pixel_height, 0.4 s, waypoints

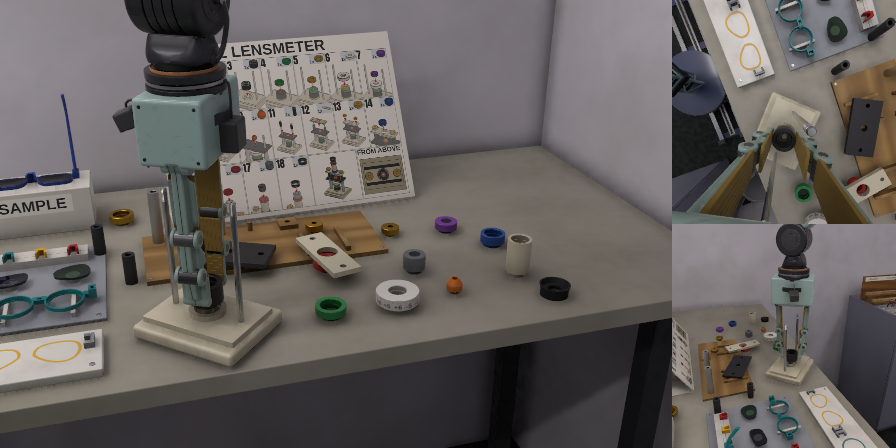R -168 467 854, 0 100 0, 22 0 98, 42. Base. Camera 547, 0 42 91, 100 1 0

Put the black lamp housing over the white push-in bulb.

R204281070500500500490 B500500500
